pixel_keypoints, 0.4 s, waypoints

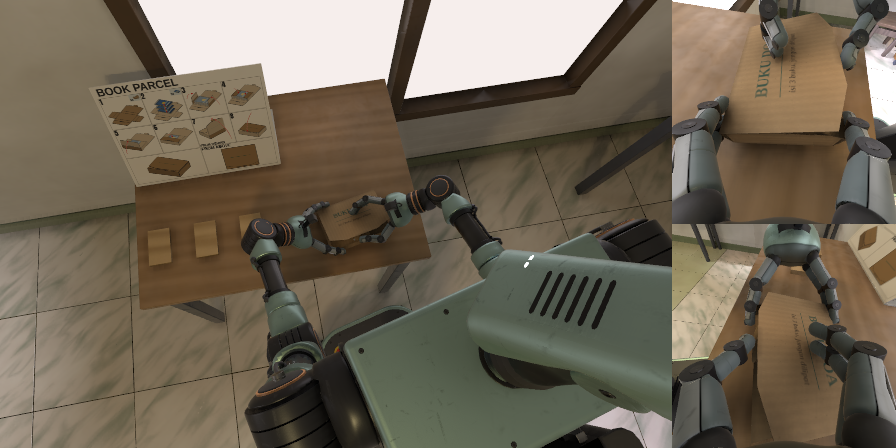R 64 0 1145, -85 33 40, -29 -94 16, 60, tips 0 -41 145, 12 35 146, -12 37 147. L -13 11 1176, 73 -9 68, 37 89 -28, 121, tips 0 71 146, 12 -66 148, -12 -68 147. Base. Camera 1151, 2 -32 -95

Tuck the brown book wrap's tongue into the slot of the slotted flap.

R561478503525519505517481502t500501500i500501500m500497500 L460512501503536503486475499t500492502i500512503m500506502 B500500500
